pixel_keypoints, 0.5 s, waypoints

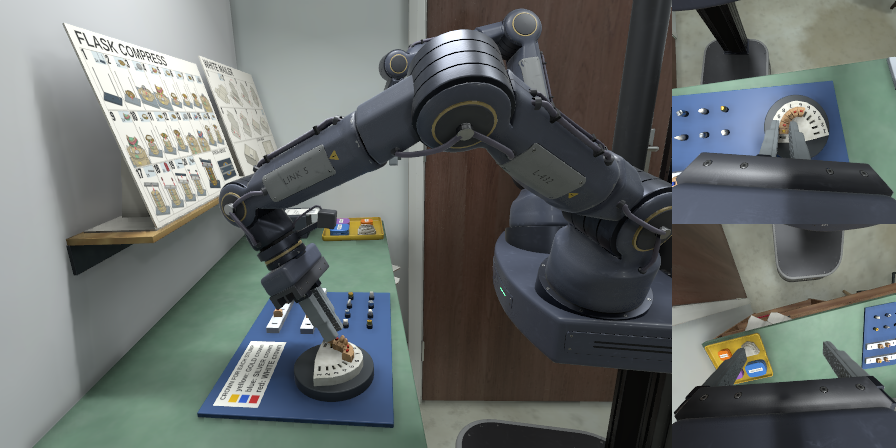R 155 -172 990, 5 96 27, -23 27 -93, 110. L -7 155 566, 52 85 7, -32 27 -91, 14. Camera 368, -5 -96 -27

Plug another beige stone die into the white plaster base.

R558329500 L452558505492664516497654494
